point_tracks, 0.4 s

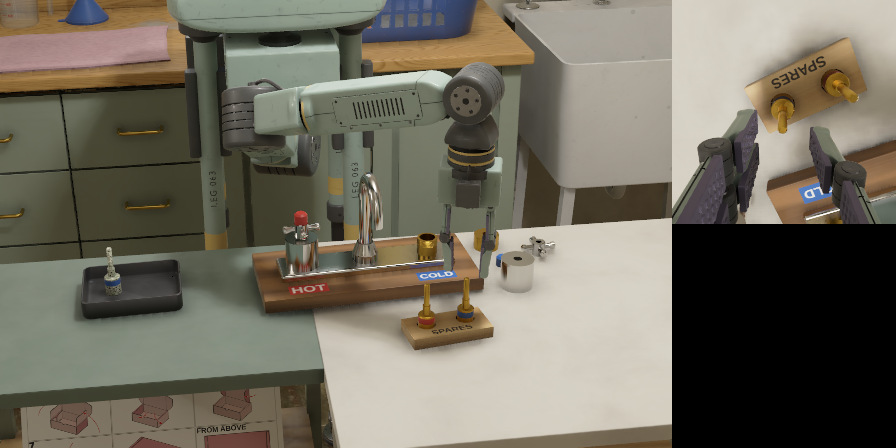R 185 49 1551, 1 90 43, -98 -6 17, 37. Camera 838, -2 -90 -44
0: (469.1, 179.6, 1.499)
1: (486.2, 258.9, 1.546)
2: (445.6, 256.1, 1.556)

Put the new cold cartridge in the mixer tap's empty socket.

0: (469.1, 216.9, 1.524)
1: (485.9, 293.8, 1.571)
2: (445.9, 290.8, 1.581)
